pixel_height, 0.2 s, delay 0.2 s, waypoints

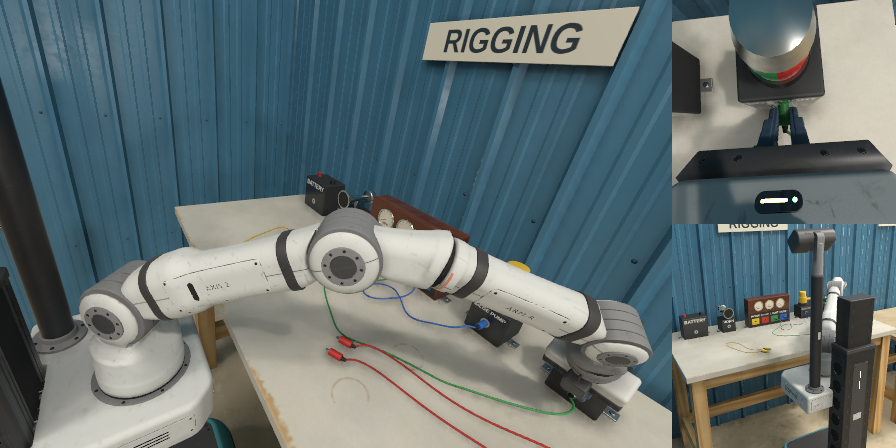R 502 448 377, 42 86 29, 57 0 -82, 14. Base. Camera 497, 5 42 91, 99 -13 0

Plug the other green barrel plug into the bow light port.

R574388049500500499516
